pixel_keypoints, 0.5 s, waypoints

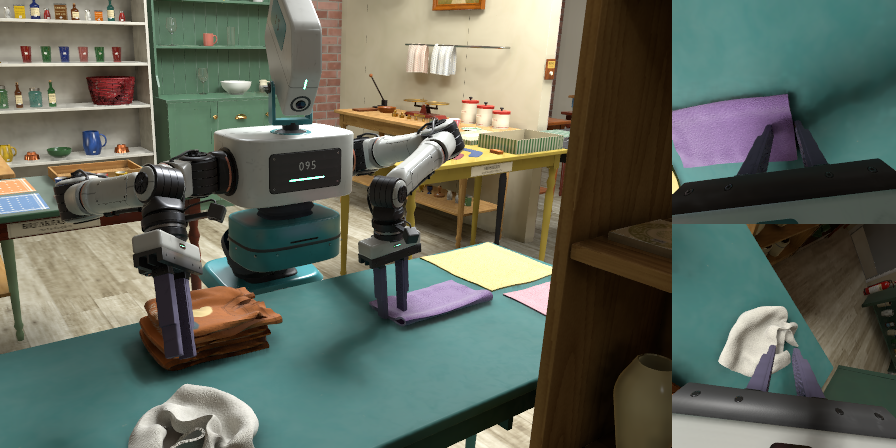R -226 182 901, 20 94 -29, -24 -24 -94, 30. L 120 178 1317, 7 93 35, -83 25 -50, 40. Base. Camera 1350, 2 -96 -29

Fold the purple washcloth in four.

R335567500 L553551502544635501566622501 B500500500
